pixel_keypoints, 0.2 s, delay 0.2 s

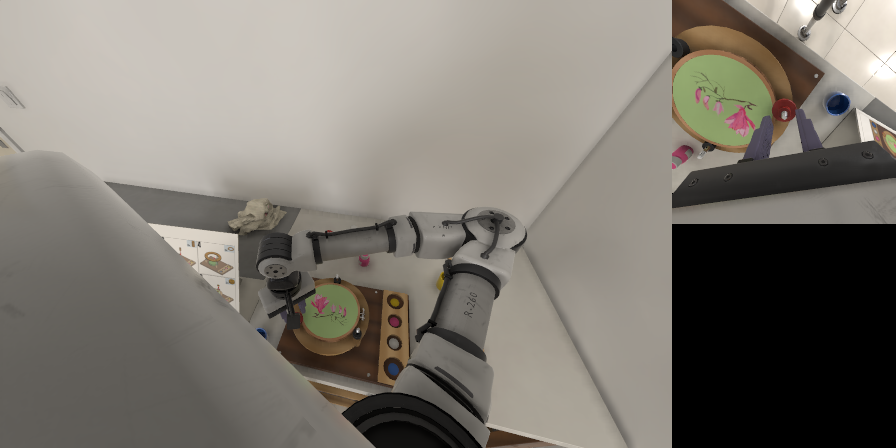R -104 219 554, 1 73 68, -84 37 -39, 33. Base. Camera 648, 0 -73 -68

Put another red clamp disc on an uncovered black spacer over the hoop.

R459545570476583554454594566 B500500500
